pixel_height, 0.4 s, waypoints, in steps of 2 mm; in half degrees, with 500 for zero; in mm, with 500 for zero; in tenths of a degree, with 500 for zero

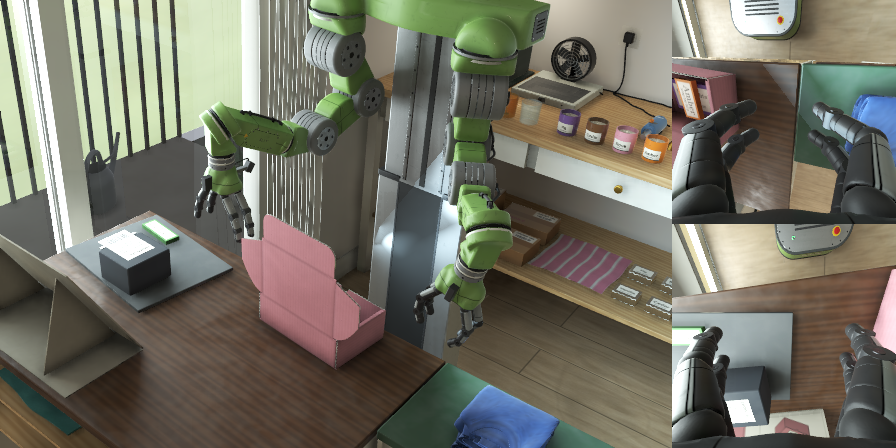R -216 956 1591, 1 100 -1, 72 -2 -70, 126, tips 18 -75 146, 18 75 146, -18 75 146, -18 -75 146. L 256 955 1233, -20 97 16, 76 26 -60, 60, tips 18 38 146, 18 -38 147, -18 -37 147, -18 37 146. Base. Camera 1968, 3 51 86, 100 -5 0

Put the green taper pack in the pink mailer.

R178199508501502501500t500500500i500500500m500500500r500500500 L440324506500500500501t500500500i500500500m500500500r500501500 B500500500
